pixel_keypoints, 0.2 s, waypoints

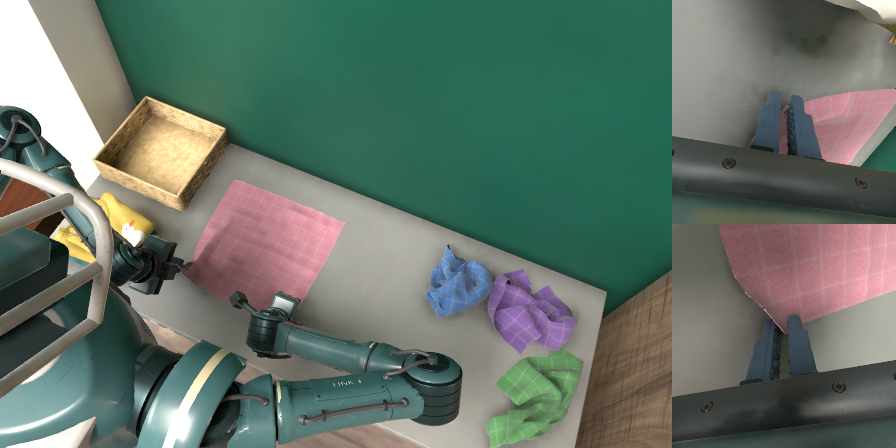R -103 194 1151, 8 4 100, 36 -93 1, 10. L -348 89 1194, 19 7 98, 35 -94 0, 8. Base. Camera 1911, 5 -48 -88

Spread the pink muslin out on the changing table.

R440646501447648500454625501 L311557500342548500337571499 B500500500
